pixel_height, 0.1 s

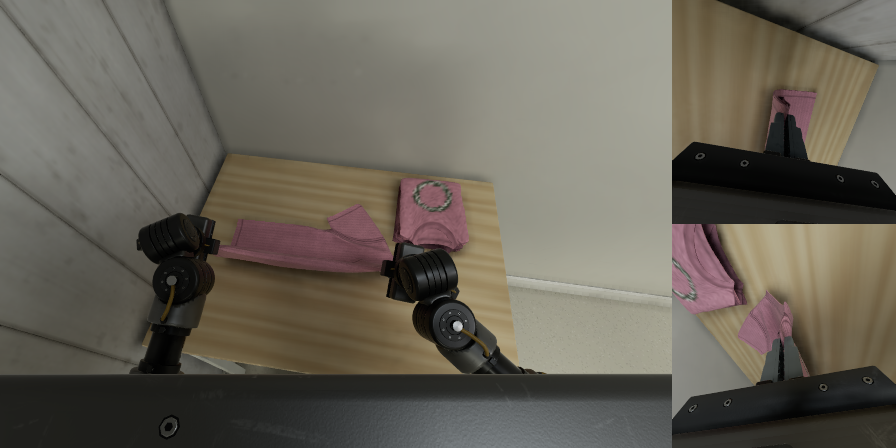R 126 673 293, -11 90 42, -21 39 -90, 4. L -299 672 357, -5 91 41, 19 -40 90, 3. Base. Head 0 58. Camera 826, 0 85 53, 100 0 0

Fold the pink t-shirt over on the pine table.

R390280138499500501496 L210255138498500501497 B500500500
